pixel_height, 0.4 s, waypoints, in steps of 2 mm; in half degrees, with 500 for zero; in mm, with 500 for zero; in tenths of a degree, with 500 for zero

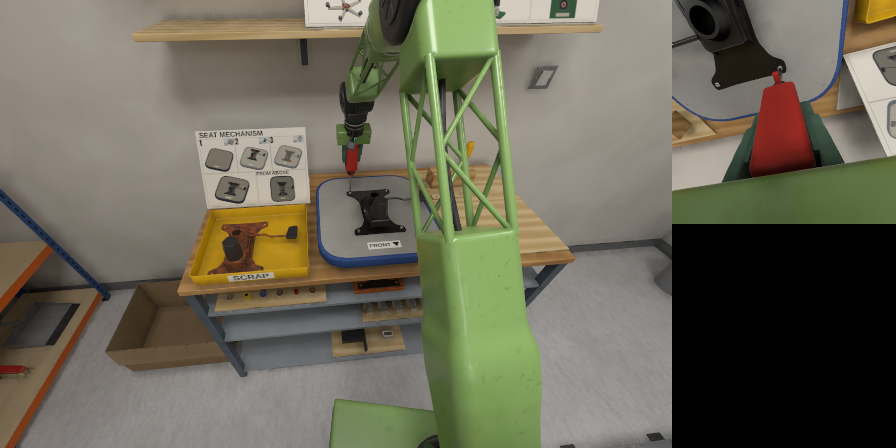R 55 524 886, -2 98 20, -99 0 -12, 41. Base. Camera 1534, 0 69 72, 100 0 0

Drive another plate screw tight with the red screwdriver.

R350161501499500500490 B500500500
